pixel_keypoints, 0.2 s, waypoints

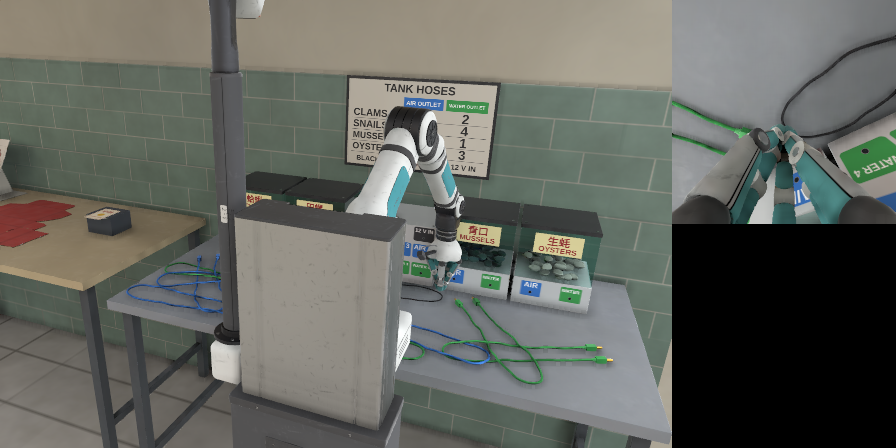R 315 181 1580, -3 94 34, 29 -32 90, 2, tips 0 -8 149, 6 -1 150, 4 8 151, -5 8 151, -6 -1 150. Base. Camera 751, 2 -94 -34

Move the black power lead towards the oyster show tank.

R607533500603593493605584508t500523485i471509480m480472479r521472478l529509480 B500500500
